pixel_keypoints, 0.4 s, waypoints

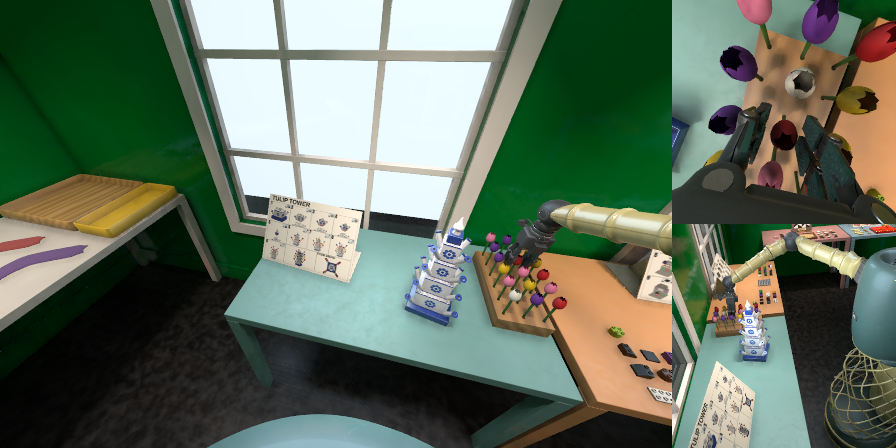R 677 134 878, 2 72 70, 97 15 -18, 44. Base. Camera 794, 0 -79 -61

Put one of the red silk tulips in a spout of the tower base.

R696522503668552503687556503 B500500500
